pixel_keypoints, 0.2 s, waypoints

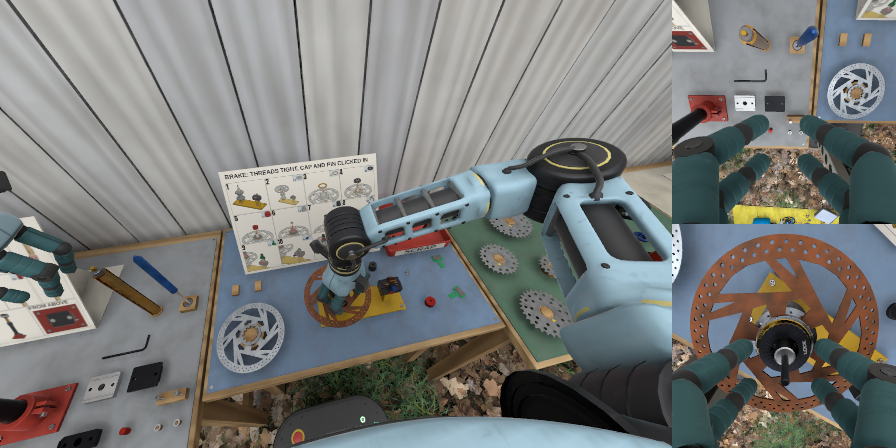R 17 161 543, 0 66 76, 68 -56 48, 48, tips 19 -32 131, 19 32 131, -19 31 131, -19 -32 131. L -410 78 330, 0 66 75, 98 -16 14, 24, tips 19 20 131, 19 -20 131, -19 -20 131, -19 20 131. Base. Camera 1399, 0 -66 -76

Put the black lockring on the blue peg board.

R503567490488610515515603469t500500500i500500500m500500500r500500499 L117497500227577501187587499t500500500i500500500m500500500r500500500 B500500500
